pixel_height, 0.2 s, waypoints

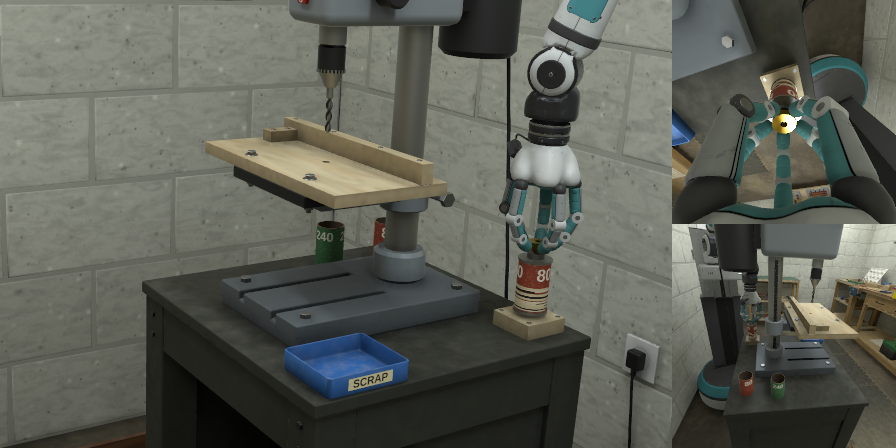R 323 435 1488, 0 100 1, 81 0 -59, 27, tips 0 -22 146, 21 -6 147, 13 18 146, -14 17 146, -21 -7 146. Camera 575, 1 28 96, 100 -5 0

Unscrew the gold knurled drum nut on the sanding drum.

R536239140500502500512t500495500i506497500m504505500r497505500l495499500
